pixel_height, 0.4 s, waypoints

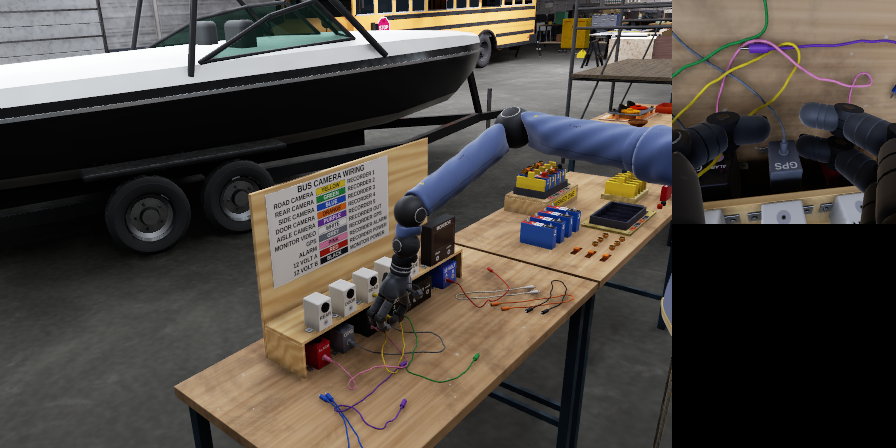R 108 877 1474, -22 98 1, -70 -14 -70, 22, tips 0 -23 159, 15 22 160, -15 21 160. Base. Camera 1012, -2 35 94, 100 5 0

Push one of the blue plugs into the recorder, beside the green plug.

R348352106503503495501t500500500i500500500m500501500 B500500500
